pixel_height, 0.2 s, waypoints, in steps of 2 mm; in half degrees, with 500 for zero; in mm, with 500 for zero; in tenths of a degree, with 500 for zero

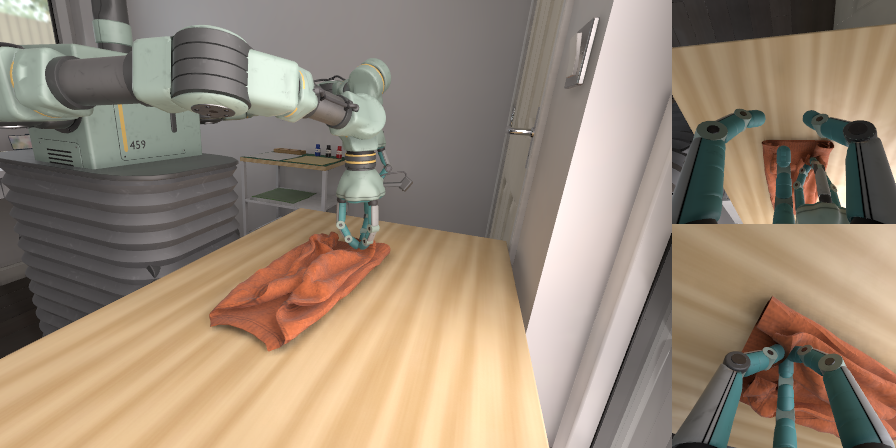R 64 252 653, 8 100 -1, -46 3 -89, 3, tips 0 -8 146, 6 8 146, -8 8 147. L 73 171 823, 0 100 0, 100 0 5, 50, tips 0 33 147, 29 -16 147, -28 -17 147. Base. Camera 1050, 1 32 95, 100 -5 0

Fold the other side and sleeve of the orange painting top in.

R360243396500500504497t500509495i499495499m503496498 L361184439t500500500i500500500m500500500 B500500500
